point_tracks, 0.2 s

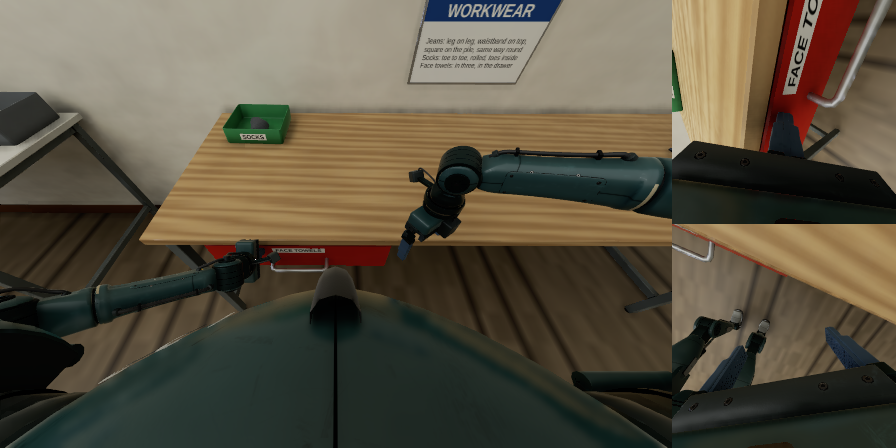R 199 41 527, 0 61 79, 82 -45 35, 110. L -239 89 709, 1 -12 99, 0 99 12, 0. Base. Head 0 52. Camera 1385, 0 -62 -79
0: (438.2, 206.4, 0.432)
1: (399.9, 254.3, 0.505)
2: (438.0, 227.9, 0.550)
10: (243.7, 262.1, 0.589)
11: (259.5, 254.2, 0.710)
12: (259.2, 248.0, 0.707)
base: (0.000, 0.000, 0.000)
head: (-0.001, 0.908)

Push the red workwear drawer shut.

0: (438.0, 206.2, 0.433)
1: (399.7, 254.2, 0.505)
2: (437.9, 227.8, 0.550)
10: (243.2, 261.6, 0.586)
11: (259.1, 253.8, 0.706)
12: (258.8, 247.6, 0.704)
